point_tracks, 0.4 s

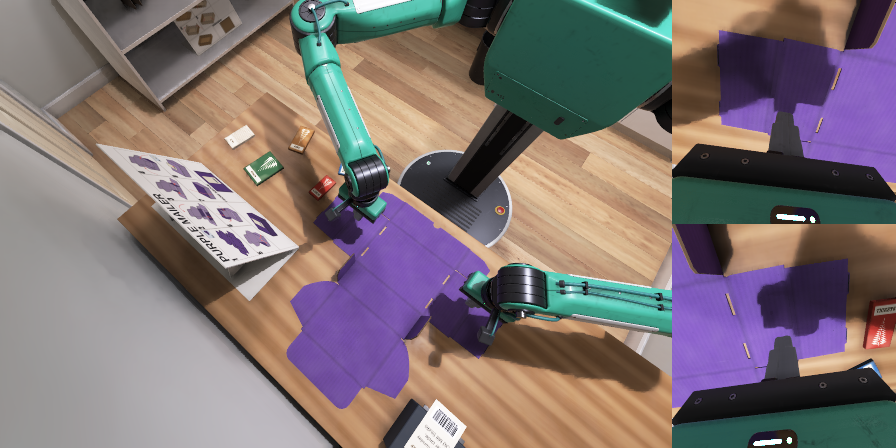R 62 -23 809, -1 36 93, -76 -61 23, 0. L 329 189 725, 1 36 93, -76 -60 24, 0. Base. Camera 1628, -1 -35 -94
0: (361.8, 194.7, 0.697)
1: (360.7, 216.6, 0.807)
2: (354.9, 212.2, 0.811)
10: (495.1, 294.4, 0.613)
11: (467.3, 298.3, 0.727)
12: (474.5, 303.7, 0.723)
base: (0.000, 0.000, 0.000)

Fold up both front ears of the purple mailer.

0: (375.6, 170.4, 0.738)
1: (373.1, 194.3, 0.848)
2: (367.4, 190.2, 0.853)
10: (518.3, 272.3, 0.645)
11: (488.3, 279.0, 0.760)
12: (495.3, 284.1, 0.756)
